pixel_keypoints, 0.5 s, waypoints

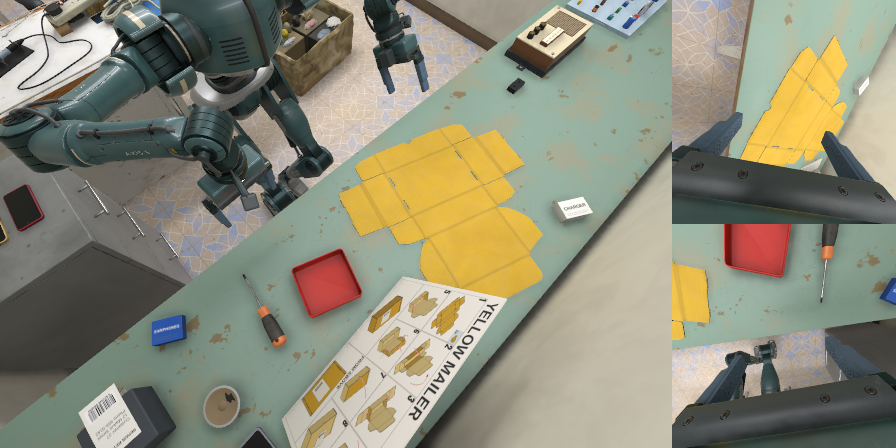R -179 -45 637, 2 40 92, -69 67 -28, 110. L 192 -370 838, 43 69 58, 58 28 -76, 110. Base. Camera 1576, -2 -40 -92

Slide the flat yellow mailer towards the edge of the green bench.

R393417500 L555227501 B534581481
